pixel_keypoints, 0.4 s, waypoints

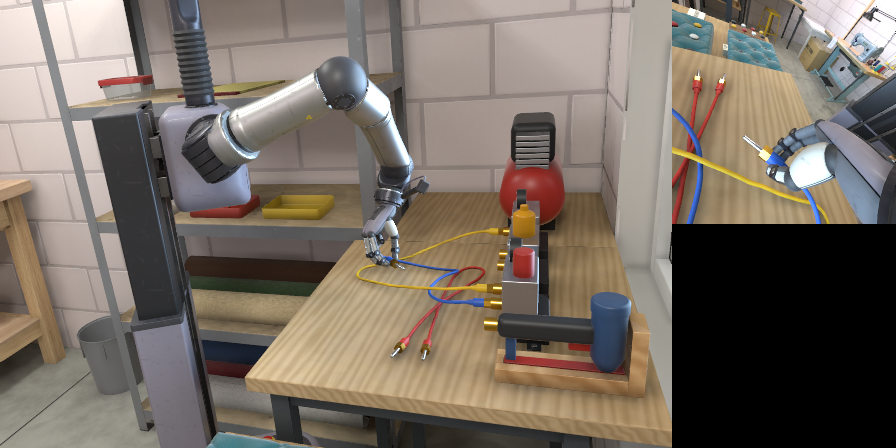R 113 74 1197, 35 93 11, -87 37 -32, 11, tips 12 28 104, 20 52 105, 6 51 105, -8 36 47. Base. Camera 558, -10 -94 -33

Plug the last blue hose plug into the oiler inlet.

R566469505593533526590540524t501512496i499494498m499494497r500500500 B500500500
